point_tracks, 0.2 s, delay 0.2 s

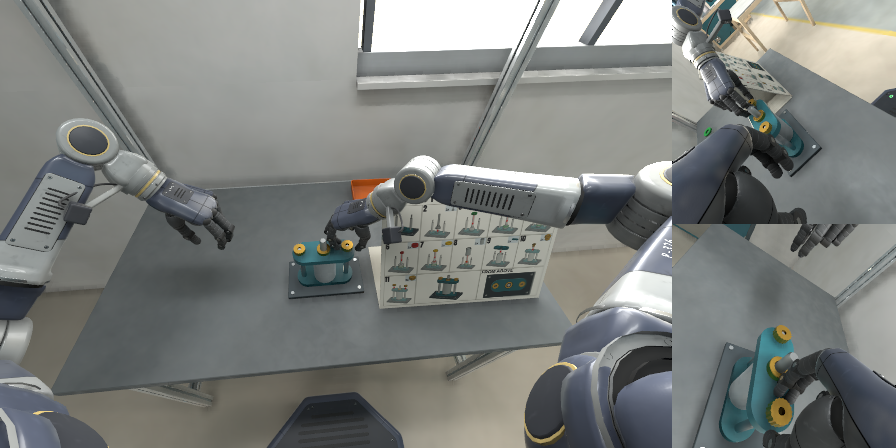R 28 49 604, 1 65 76, -97 -18 16, 34, tips 15 22 125, 24 71 125, 6 71 125, -10 40 63, -22 40 57. L -263 34 532, 0 64 77, -100 -6 5, 40, tips 15 -20 124, 23 -74 126, 6 -74 125, -10 -40 66, -21 -39 60. Base. Head -5 50. Camera 646, 0 -64 -77
0: (348.4, 208.6, 0.513)
1: (358.0, 246.1, 0.600)
2: (335.6, 241.6, 0.608)
3: (0.015, 0.022, 0.125)
4: (0.024, 0.071, 0.125)
5: (0.006, 0.071, 0.125)
6: (-0.010, 0.040, 0.063)
7: (-0.022, 0.040, 0.057)
10: (181.4, 197.8, 0.440)
11: (193.9, 238.3, 0.534)
12: (221.9, 240.3, 0.531)
13: (0.015, -0.020, 0.124)
14: (0.023, -0.074, 0.126)
15: (0.006, -0.074, 0.125)
16: (-0.010, -0.040, 0.066)
17: (-0.021, -0.039, 0.060)
base: (0.000, 0.000, 0.000)
head: (-0.086, 0.872)

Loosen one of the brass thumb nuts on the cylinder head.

0: (348.8, 209.0, 0.511)
1: (356.0, 250.4, 0.591)
2: (338.0, 238.1, 0.614)
6: (-0.010, 0.040, 0.066)
7: (-0.021, 0.040, 0.059)
10: (181.2, 197.9, 0.440)
11: (193.8, 238.5, 0.534)
12: (221.7, 240.4, 0.531)
15: (0.006, -0.074, 0.126)
16: (-0.010, -0.040, 0.067)
17: (-0.021, -0.039, 0.059)
